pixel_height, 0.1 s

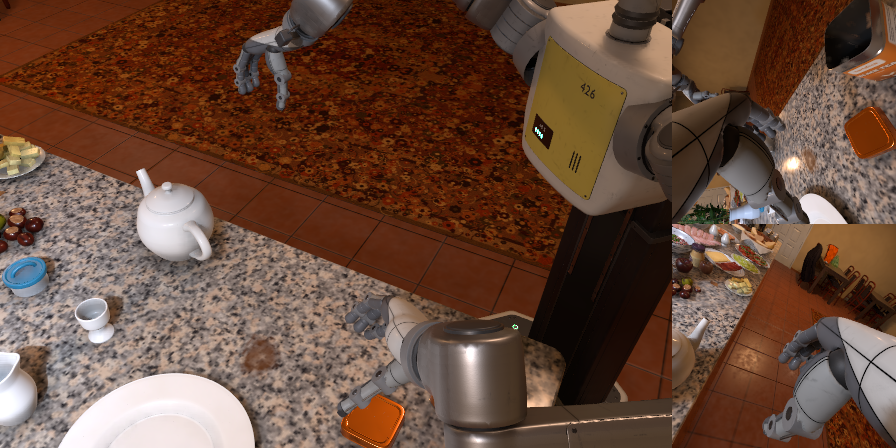R -140 516 959, -14 99 -2, -77 -9 63, 69, tips 12 8 134, 25 94 135, 7 94 135, -11 94 132. L 27 586 409, -61 79 10, -19 -2 -98, 103, tips 9 8 134, 25 -110 135, 6 -110 135, -11 -111 131. Camera 764, 0 66 75, 100 1 0

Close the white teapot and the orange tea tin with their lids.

R261094248500500500501t500499500i500500500m500500500r500500500 L361372157475528494499t500500500i500499500m500500500r500500500
